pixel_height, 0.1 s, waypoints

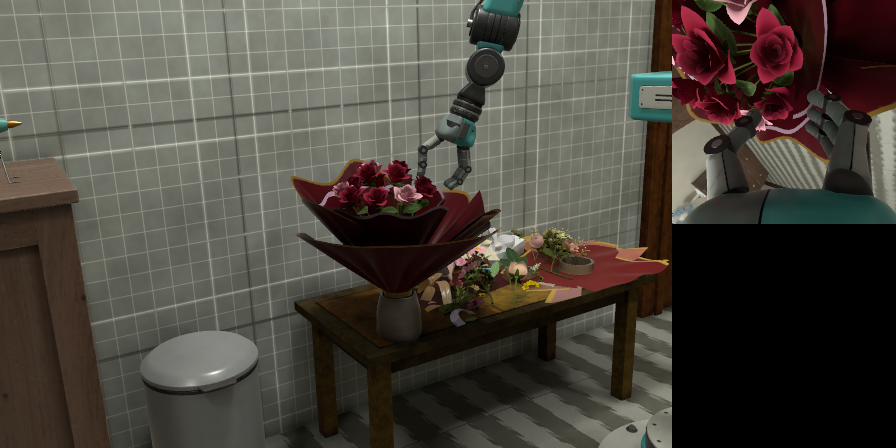R 188 248 1274, -43 90 -7, 90 44 4, 48, tips 0 -32 122, 19 30 123, 0 31 123, -19 30 123. Camera 604, -1 25 97, 100 6 0

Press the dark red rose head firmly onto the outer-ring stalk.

R439178350500500500501t500500500i500500500m500500500r500500500
